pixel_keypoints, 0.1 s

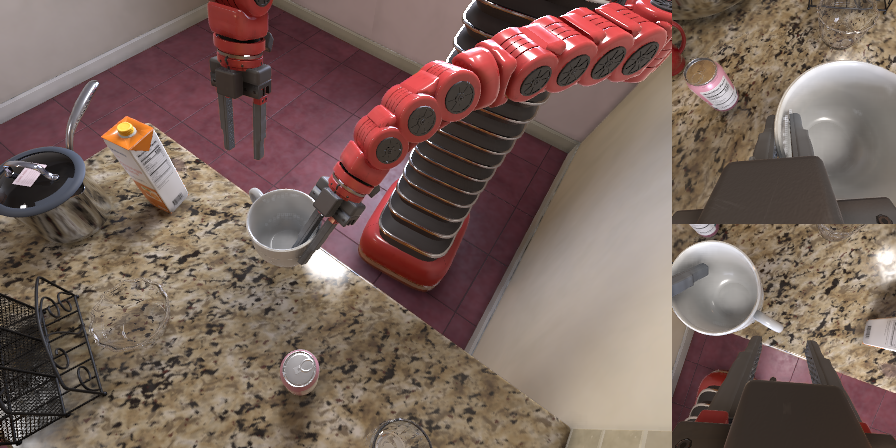R -158 -133 577, -14 75 65, -93 -33 18, 46. L -62 51 587, -55 75 37, -70 -65 30, 11. Camera 1623, 6 -51 -86

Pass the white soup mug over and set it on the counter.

R407312515424426498389410496 L488446489445515492451528497
